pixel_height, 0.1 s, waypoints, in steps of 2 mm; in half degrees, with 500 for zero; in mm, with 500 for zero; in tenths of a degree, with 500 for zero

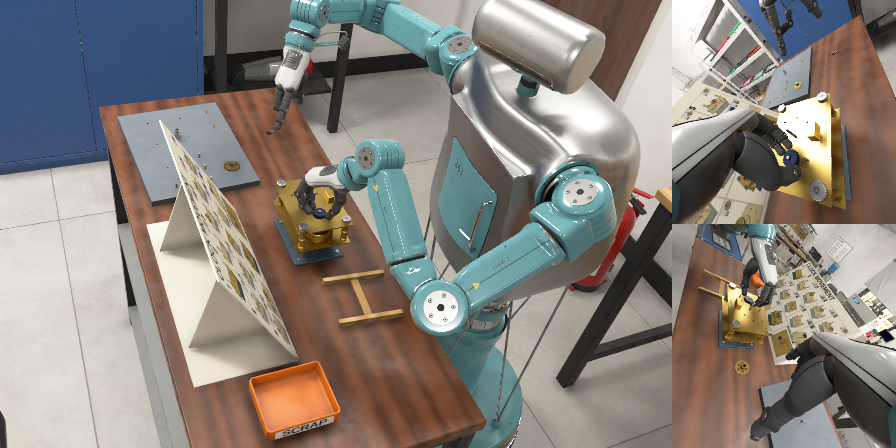R 1 861 1271, 0 100 0, -38 0 -92, 71, tips 16 -11 123, 17 105 124, 5 45 79. L 82 923 1026, 0 100 1, 88 0 -47, 26, tips 16 -28 123, 23 -69 125, 6 -69 125. Base. Camera 1892, 8 68 73, 99 -12 0

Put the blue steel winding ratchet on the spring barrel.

R288111515500500499501t500498500i499501500m501499495 L320210484499498500501t500500500i500500500m500500500 B500500500
